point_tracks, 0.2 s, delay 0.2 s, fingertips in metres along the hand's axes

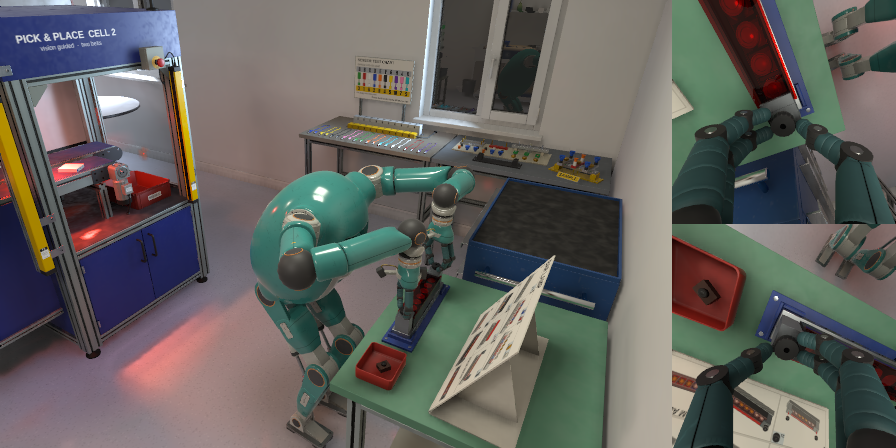R 188 230 1232, 0 89 46, 2 -46 89, 26, tips 0 -21 145, 12 23 146, -12 22 146. L 317 125 1438, -1 89 46, -56 -38 73, 25, tips 0 21 145, 12 -22 146, -12 -19 146. Base. Camera 874, 1 -89 -46
0: (407.7, 270.8, 1.176)
1: (405.4, 313.4, 1.211)
2: (403.5, 302.6, 1.252)
3 thumb: (0.000, -0.021, 0.145)
4 index: (0.012, 0.023, 0.146)
5 middle: (-0.012, 0.022, 0.146)
10: (439.8, 229.1, 1.383)
11: (430.4, 259.4, 1.455)
12: (440.7, 265.8, 1.422)
13 thumb: (0.000, 0.021, 0.145)
14 index: (0.012, -0.022, 0.146)
15 middle: (-0.012, -0.019, 0.146)
base: (0.000, 0.000, 0.000)

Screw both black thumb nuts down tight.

0: (408.3, 270.9, 1.176)
1: (412.9, 311.5, 1.219)
2: (397.1, 304.4, 1.246)
3 thumb: (0.000, -0.023, 0.145)
5 middle: (-0.012, 0.023, 0.146)
10: (439.8, 229.1, 1.382)
11: (428.2, 262.3, 1.438)
12: (442.3, 262.9, 1.436)
14 index: (0.012, -0.021, 0.146)
15 middle: (-0.012, -0.020, 0.146)
